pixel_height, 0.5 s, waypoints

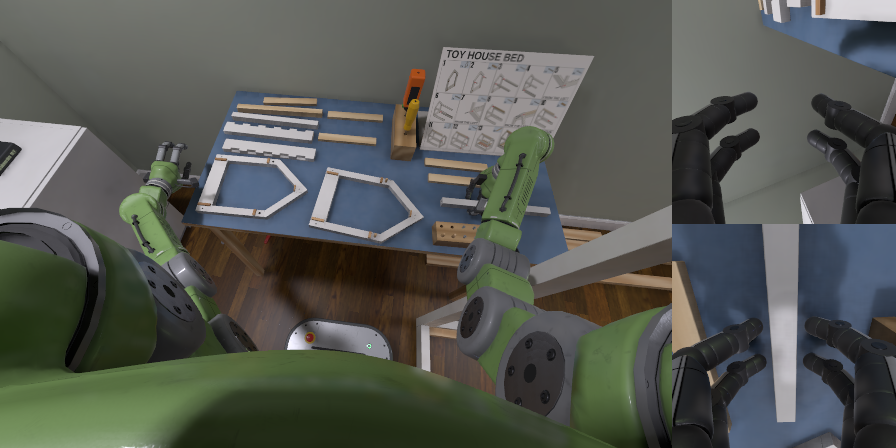R 431 716 418, -1 100 0, -12 -1 -99, 35, tips 19 -25 147, 18 26 146, -18 25 146, -18 -25 146. L -483 653 551, -6 31 95, -18 93 -31, 45, tips 18 30 147, 18 -31 147, -18 -31 147, -18 30 147. Base. Camera 737, 0 90 44, 100 0 0

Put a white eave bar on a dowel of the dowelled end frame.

R474203016500500500484t500510500i500490500m500490500r500510500 L179155083500500500501t500500499i500500500m500500500r500500500 B500500500
